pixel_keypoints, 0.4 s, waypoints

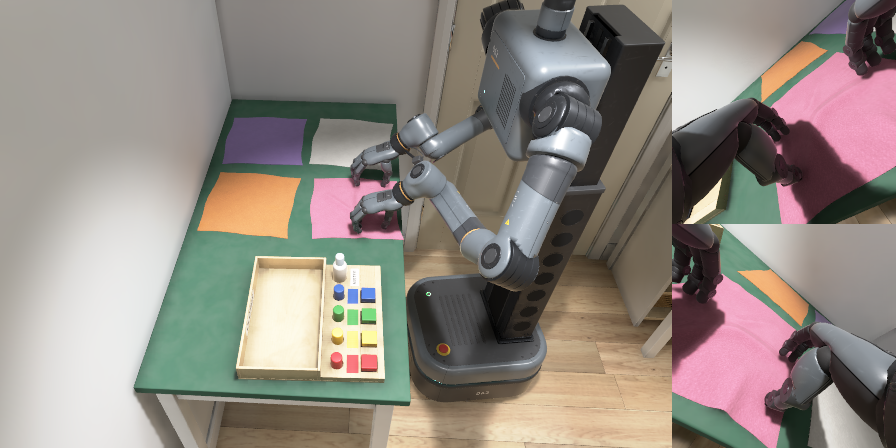R 102 -127 1550, -14 69 71, -99 -12 -7, 61, tips 17 7 124, 27 84 125, 6 84 125, -16 84 121. L 95 -3 1433, -13 69 72, 99 12 7, 52, tips 17 -9 124, 26 -77 124, 6 -77 124, -15 -77 121. Base. Camera 1051, 0 -69 -72

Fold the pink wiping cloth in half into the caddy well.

R539384497543434496521430498t499507500i500494500m500494500r500494500 L539446495543496495520493496t500499500i500500500m500499500r500499500 B500500500
